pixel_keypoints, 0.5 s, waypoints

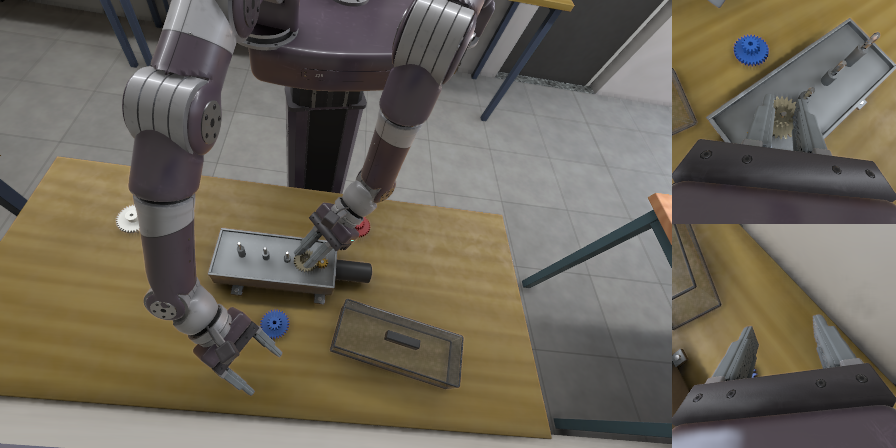R -142 271 603, 50 73 47, -56 68 -47, 68. L -66 72 710, -65 69 32, -61 -73 32, 26. Base. Camera 737, 12 -49 -86

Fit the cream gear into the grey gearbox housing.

R386634527442650536418713535 L510483493466525496481554491 B500500500
